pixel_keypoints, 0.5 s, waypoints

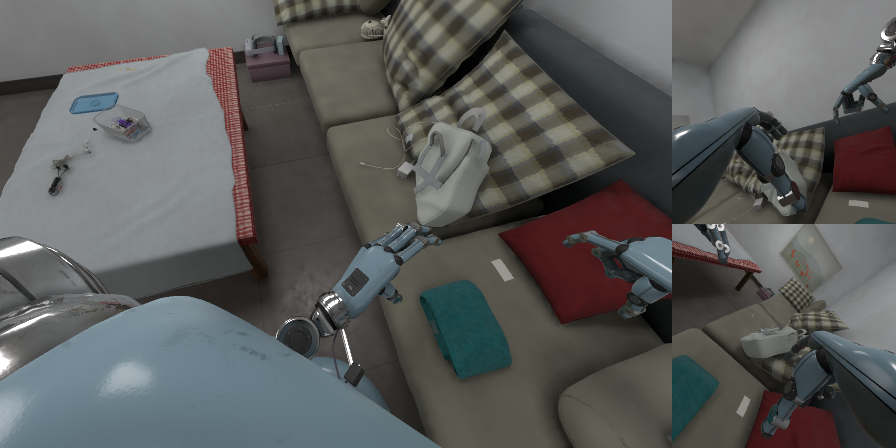R 460 89 451, 16 48 86, -25 -83 50, 73, tips 16 23 127, 17 155 127, 7 69 82, -9 63 72, -21 61 63. L 148 86 489, 70 21 68, -45 88 18, 108, tips 16 -23 126, 25 -155 127, 7 -155 127, -11 -156 122, -28 -156 103. Head 30 58. Camera 773, 0 -52 -85

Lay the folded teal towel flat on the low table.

R822533500781614497738537503t500500500i500500500m500500500r500500500l500500501 L635567385619600457691555371
